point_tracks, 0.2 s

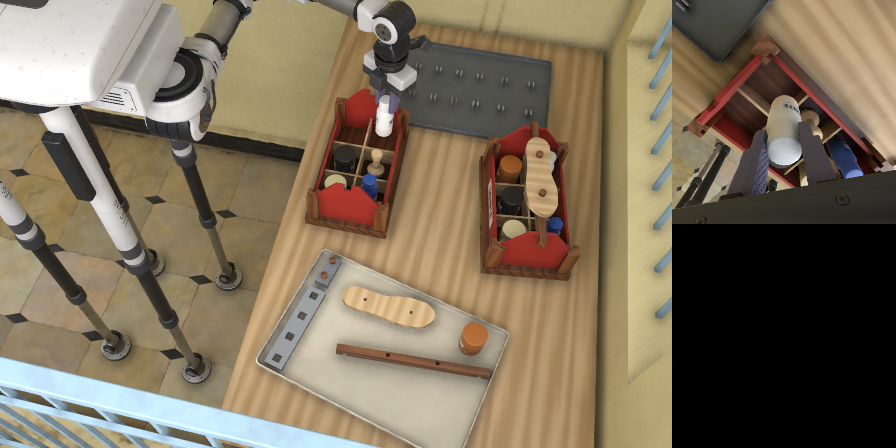R 111 -266 1428, 0 53 85, 70 61 -38, 29. Base. Camera 1279, 0 -52 -85
0: (389.4, 61.8, 1.326)
1: (377.6, 96.3, 1.437)
2: (393.6, 108.2, 1.419)
base: (0.000, 0.000, 0.000)

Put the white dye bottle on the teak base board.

0: (389.5, 63.0, 1.355)
1: (382.5, 99.9, 1.461)
2: (389.2, 104.5, 1.453)
